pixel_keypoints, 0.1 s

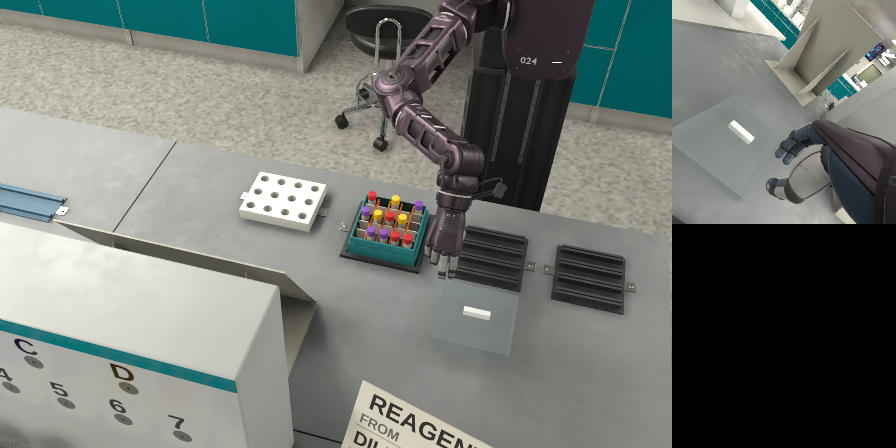R 211 78 1376, 1 69 72, -29 70 -66, 25, tips 13 21 104, 20 58 105, 5 58 105, -8 34 56, -18 33 50. Base. Camera 1158, -1 -70 -72

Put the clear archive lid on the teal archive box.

R641523476634574479630605476t500500500i500500500r500500500l501500499 B500500500
